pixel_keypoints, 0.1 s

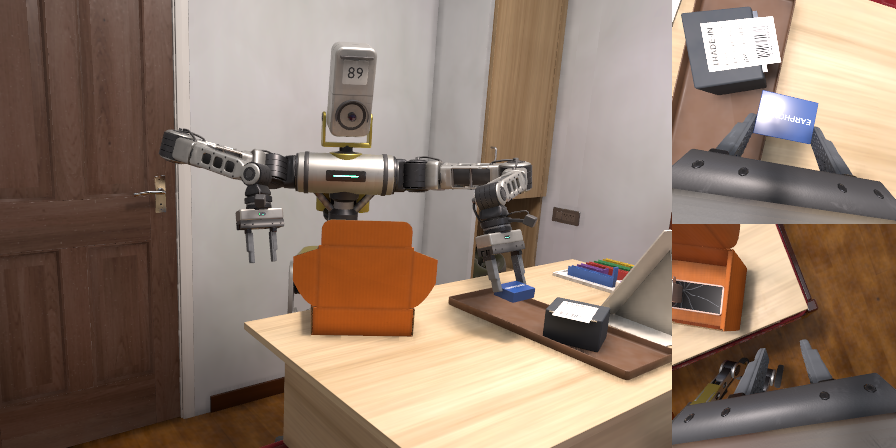R -182 84 1392, 9 99 -9, -91 5 -40, 45. L 401 139 1295, 18 98 -12, -83 9 -55, 74. Base. Camera 507, 4 -98 -20

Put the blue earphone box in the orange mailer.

R423478500 L639509525630584530661581514
